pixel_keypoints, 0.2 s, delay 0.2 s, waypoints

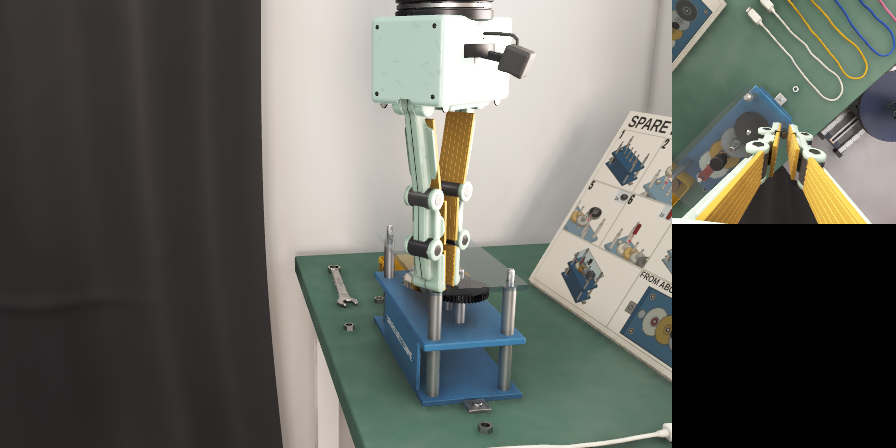R 102 40 713, 1 97 25, -68 19 -71, 12. Base. Camera 370, 0 -97 -25

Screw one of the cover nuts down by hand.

R602381500607554491591558511 B500500500
